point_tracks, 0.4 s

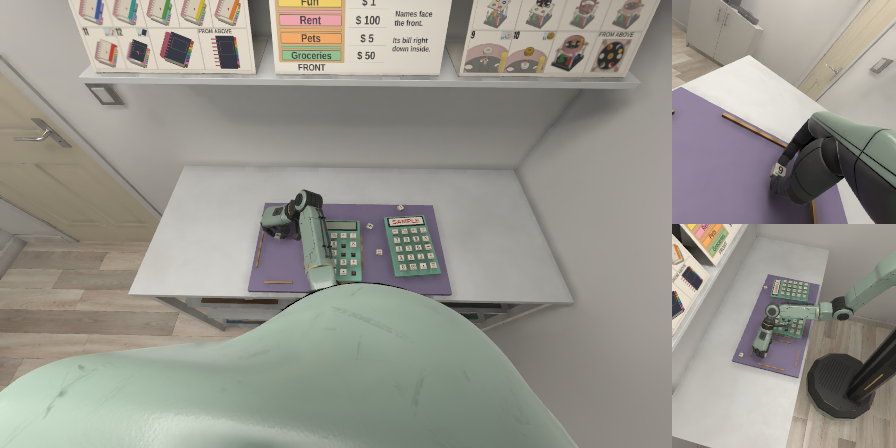R -226 40 1005, -8 51 86, -97 -23 5, 9, tips 20 35 149, 21 74 150, 8 53 89, -13 48 80. Base. Camera 1754, 0 -53 -85
0: (272.2, 216.7, 0.902)
1: (279.8, 234.2, 1.004)
2: (272.6, 232.4, 1.006)
3: (0.020, 0.035, 0.149)
4: (0.021, 0.074, 0.150)
5: (0.008, 0.053, 0.089)
6: (-0.013, 0.048, 0.080)
base: (0.000, 0.000, 0.000)

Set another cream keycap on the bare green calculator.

0: (270.0, 210.4, 0.868)
1: (276.9, 228.8, 0.971)
2: (271.7, 227.4, 0.972)
3: (0.021, 0.051, 0.144)
4: (0.023, 0.059, 0.146)
5: (0.008, 0.053, 0.083)
6: (-0.013, 0.048, 0.074)
